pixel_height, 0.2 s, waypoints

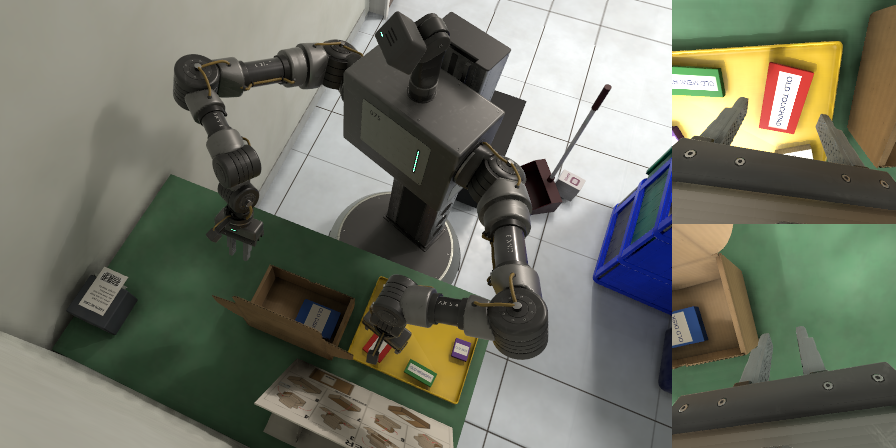R -258 1175 492, -13 94 -32, -92 0 39, 30. L 110 1253 291, 0 100 0, -77 0 64, 84. Base. Camera 1310, -1 90 44, 100 1 0

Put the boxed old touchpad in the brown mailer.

R239252135 L382336057 B500500500
